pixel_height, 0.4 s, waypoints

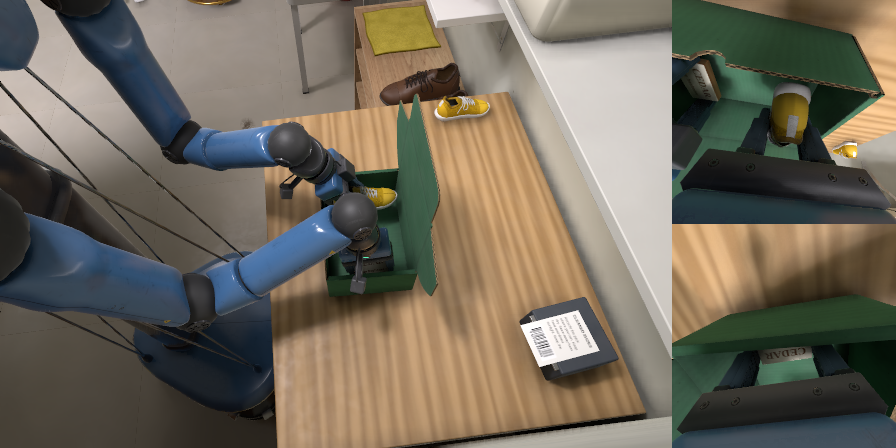R 37 828 346, 15 99 1, -99 15 -7, 69. L 11 774 485, 53 85 4, -7 -1 100, 39. Base. Camera 868, -4 88 48, 100 4 0

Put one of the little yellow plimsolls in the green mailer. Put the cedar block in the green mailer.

R369269022500500509494 L356209035499500500496 B500500500
